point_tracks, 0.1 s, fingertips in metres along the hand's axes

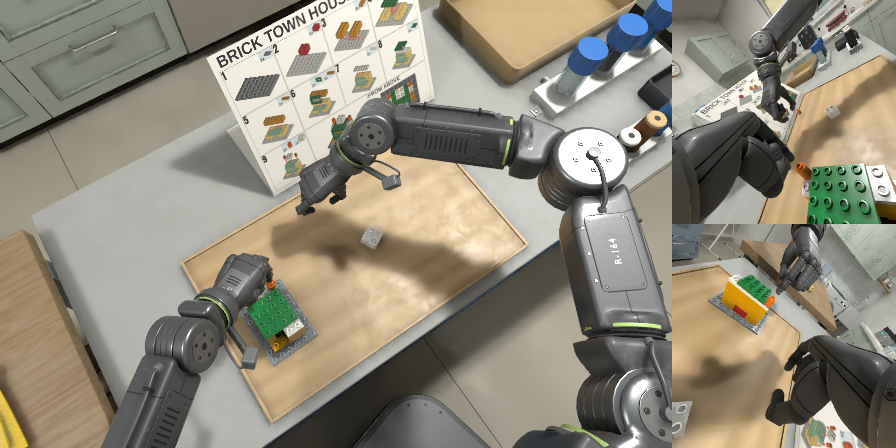R -25 -31 866, -3 39 92, -90 39 -19, 17, tips 14 19 90, 14 60 92, 5 36 62, -8 34 55, -18 33 50. L -113 90 782, 19 13 97, -38 93 -5, 0, tips 17 -37 67, 15 -40 104, 5 -37 62, -8 -34 55, -19 -32 50. Base. Camera 1733, 1 -38 -93
0: (320.8, 173.6, 0.755)
1: (330.1, 201.9, 0.869)
2: (311.7, 209.8, 0.862)
3 thumb: (0.014, 0.019, 0.090)
4 index: (0.014, 0.060, 0.092)
5 middle: (0.005, 0.036, 0.062)
6 ring: (-0.008, 0.034, 0.055)
7 little: (-0.018, 0.033, 0.050)
10: (237.1, 276.4, 0.666)
11: (263.6, 283.6, 0.782)
12: (268.3, 272.2, 0.783)
13 thumb: (0.017, -0.037, 0.067)
14 index: (0.015, -0.040, 0.104)
15 middle: (0.005, -0.037, 0.062)
16 ring: (-0.008, -0.034, 0.055)
17 little: (-0.019, -0.032, 0.050)
base: (0.000, 0.000, 0.000)

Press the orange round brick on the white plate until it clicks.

0: (342.9, 145.9, 0.788)
1: (350.1, 176.6, 0.902)
2: (332.0, 183.0, 0.896)
3 thumb: (0.014, 0.018, 0.090)
6 ring: (-0.009, 0.034, 0.055)
7 little: (-0.017, 0.033, 0.050)
10: (237.9, 276.8, 0.668)
11: (264.1, 283.7, 0.785)
12: (268.8, 272.3, 0.785)
13 thumb: (0.017, -0.037, 0.068)
